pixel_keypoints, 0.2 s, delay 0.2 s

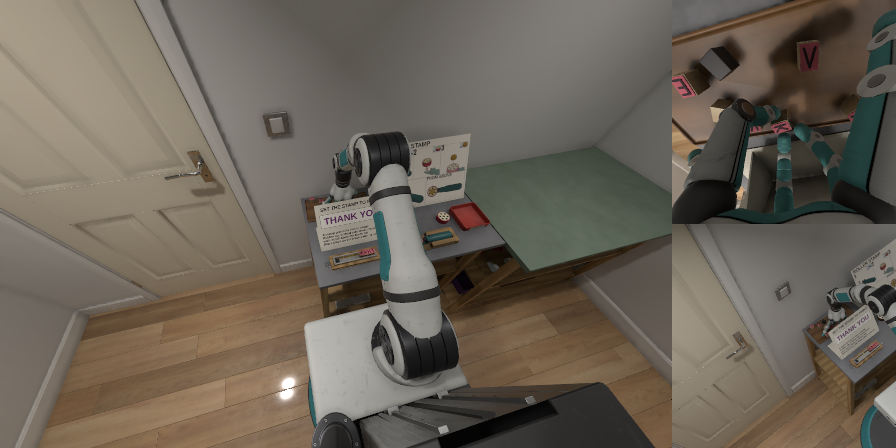R 25 -69 1038, -1 65 76, 56 63 -53, 27, tips 0 -21 146, 113 -37 129, 13 17 146, -12 17 146, -111 -36 131. Base. Camera 818, 0 -60 -80

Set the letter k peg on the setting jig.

R505448502503474499506480506t500506500i499501501m496495500r503495500l499499499 B500500500
